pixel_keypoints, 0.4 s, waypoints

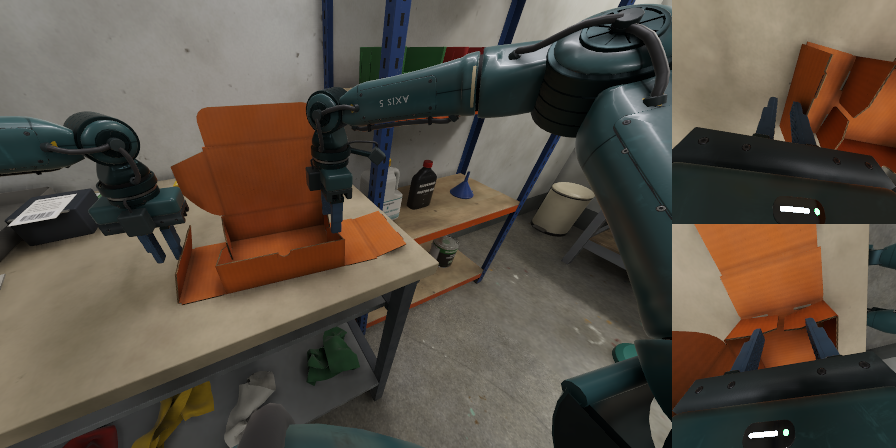R -10 -14 500, 0 80 60, 29 57 -77, 58. L -309 55 437, -1 80 60, 95 -18 25, 20. Base. Camera 1214, 0 -81 -59

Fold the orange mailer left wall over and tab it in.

R495420530491483528501515520 L303491557346562549320571547 B500500500
